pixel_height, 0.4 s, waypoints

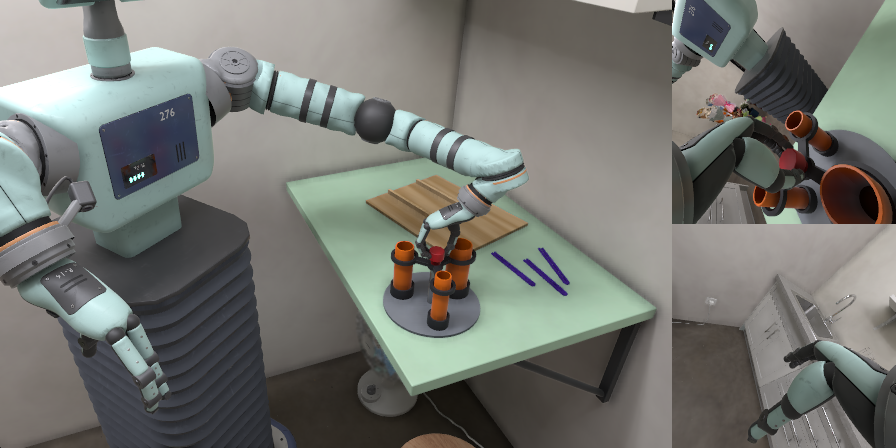R -201 363 324, 0 100 0, 84 0 -55, 81, tips 13 -10 103, 18 89 104, 3 90 105. L 191 587 819, -1 100 -1, 100 1 9, 24, tips 14 -20 104, 20 -57 105, 5 -57 105. Base. Camera 721, -1 54 84, 100 1 0

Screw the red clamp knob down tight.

R121370358500500500500 L436250134500479500504t500503500i500497500m500497500 B500500499
